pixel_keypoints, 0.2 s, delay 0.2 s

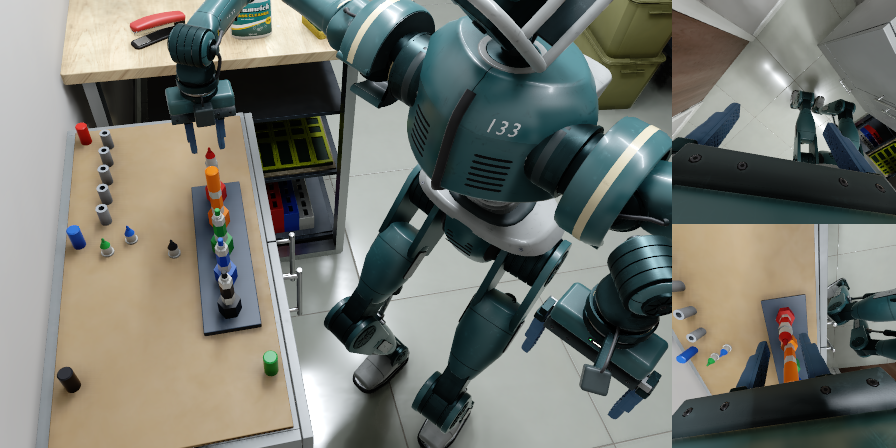R -239 -150 1114, -5 64 76, 95 -19 23, 40. L 288 182 727, -4 64 77, -71 -56 42, 110. Base. Camera 939, 4 -64 -77

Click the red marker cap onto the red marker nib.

R338279510327362506357350515 L773646500 B500500500
